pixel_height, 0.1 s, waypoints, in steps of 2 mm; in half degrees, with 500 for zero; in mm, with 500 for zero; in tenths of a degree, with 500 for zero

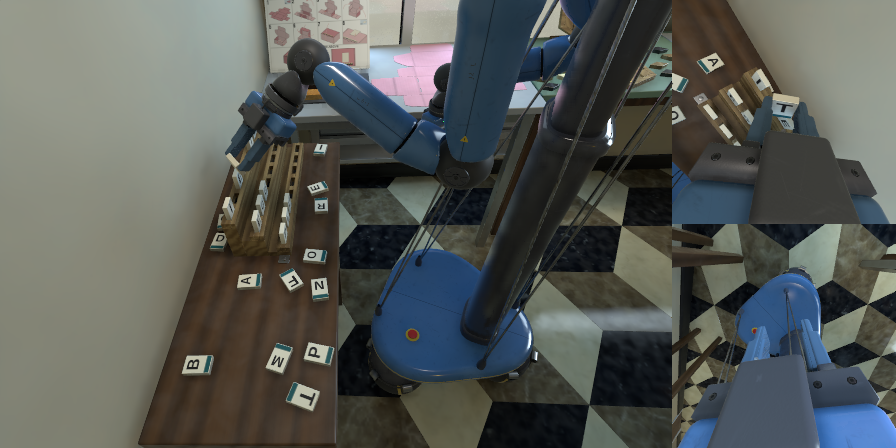R 259 685 946, -7 100 2, 80 4 59, 44. L -211 429 583, -67 70 -26, -65 -38 66, 31. Base. Camera 1489, -4 73 68, 100 5 0

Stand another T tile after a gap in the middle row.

R430146402500501501500 L249146522475536506485 B500500500
